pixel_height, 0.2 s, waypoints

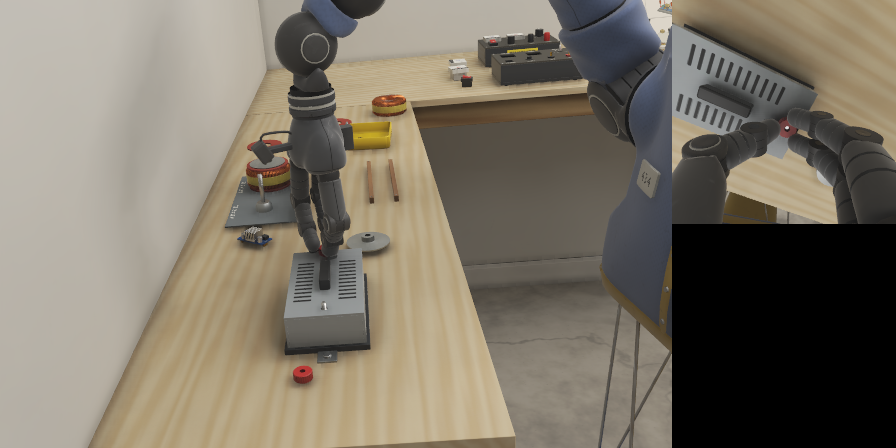R -52 418 906, -1 100 0, -36 0 93, 7, tips 0 -15 177, 15 13 177, -15 15 178. Camera 494, -4 40 92, 100 9 0

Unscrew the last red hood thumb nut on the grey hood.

R326237077500404500493t500504498i500501500m500498499
